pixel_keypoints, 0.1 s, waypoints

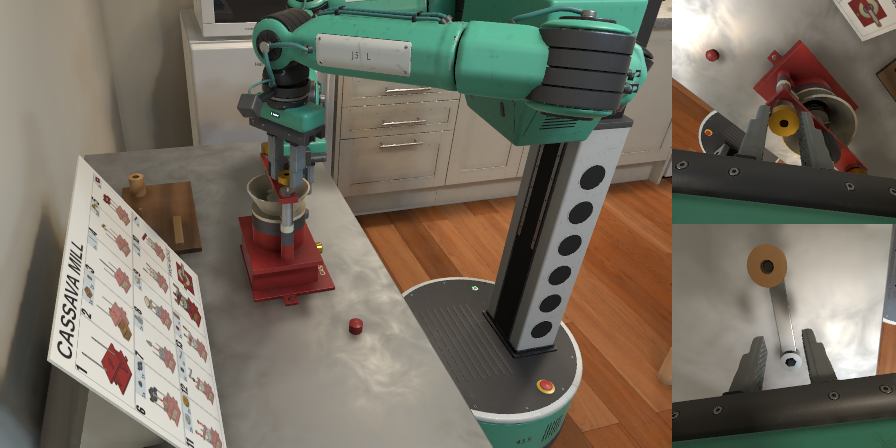R -84 -76 1221, -5 83 55, 95 -13 28, 36. L -77 -77 872, -4 83 55, -79 -37 49, 29. Camera 655, 5 -83 -55

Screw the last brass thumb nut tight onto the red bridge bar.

R462372499449449500473445500 L450323505446427496455434513
